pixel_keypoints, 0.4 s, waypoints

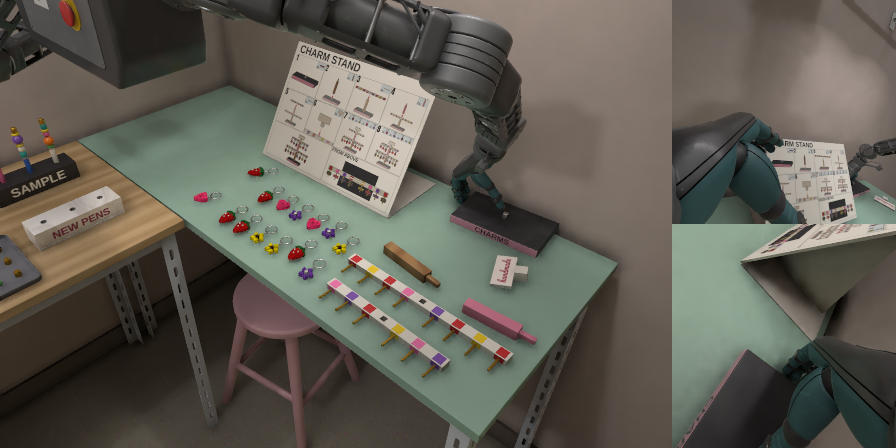R 321 -53 1198, 42 74 53, -63 -18 76, 90, tips 15 -6 124, 21 99 125, 4 100 125, -12 100 122. L -361 -414 1212, 71 70 -6, -69 68 -26, 96, tips 15 12 123, 21 -106 124, 4 -106 125, -13 -107 122. Base. Camera 724, 0 -79 -61

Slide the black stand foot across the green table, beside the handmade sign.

R629398505667468496630461497t500500500i500500500m500499500r500500500 L305173500 B500500500
